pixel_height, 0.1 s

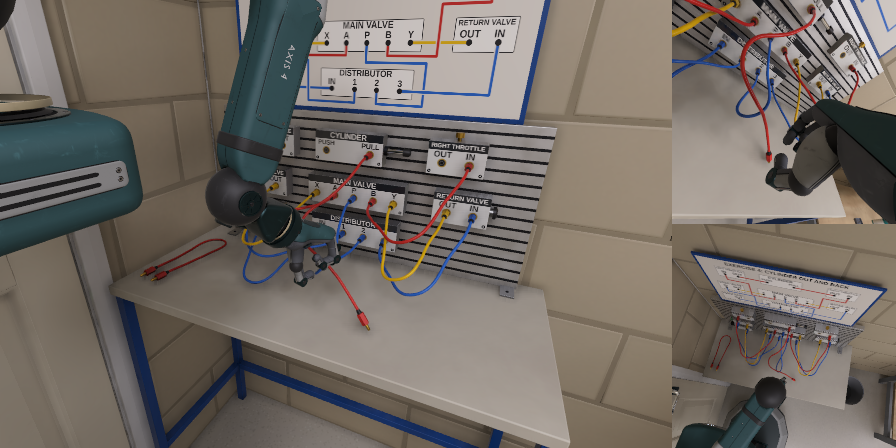R -22 336 545, 15 98 10, 71 -18 68, 8, tips 17 30 104, 18 62 105, 6 43 73. Camera 466, 1 39 92, 100 -2 0

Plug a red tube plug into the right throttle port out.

R336280118510515503501t500497502i499504502m500500502
